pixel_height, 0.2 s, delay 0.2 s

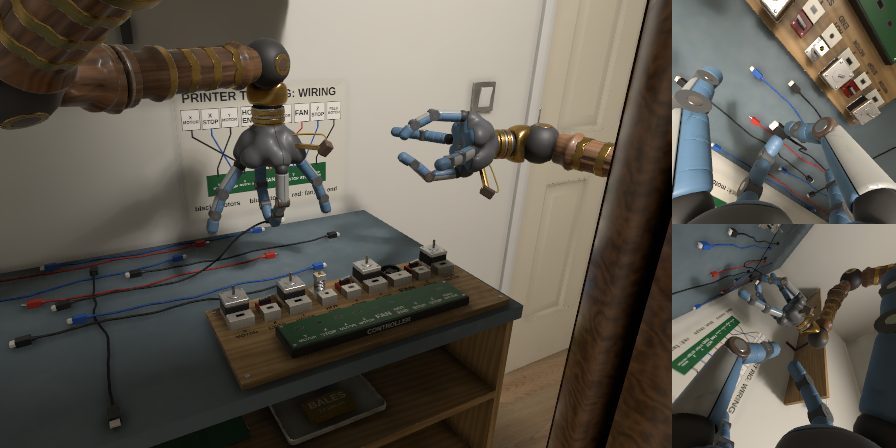R 143 205 934, -99 0 -15, 0 -100 0, 23, tips 0 -21 178, 146 0 158, 0 21 179, -146 0 158. L -121 330 869, -1 100 2, 47 2 -88, 10, tips 0 14 178, 116 0 177, 0 -15 178, -116 0 177. Base. Camera 451, 0 37 93, 100 -1 0

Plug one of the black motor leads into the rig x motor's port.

R355165219500500500499t500500499i500500500m500501500r500500500 L222191188498501500490t500491495i500500500m500513493r500500500 B500500500
